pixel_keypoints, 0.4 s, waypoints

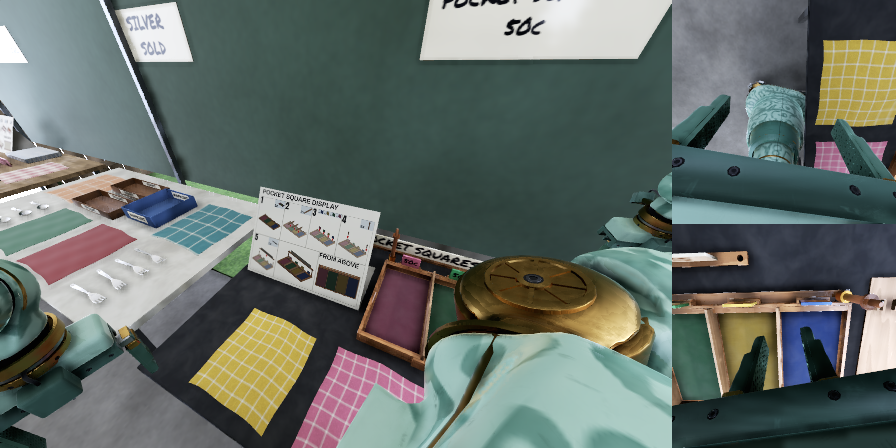R 623 93 522, 4 72 69, 97 13 -18, 36. L -325 242 311, 0 82 57, 64 -44 63, 110. Base. Head -50 35. Camera 1408, 0 -82 -57

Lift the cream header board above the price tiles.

R816503500 L197698499 B539509495
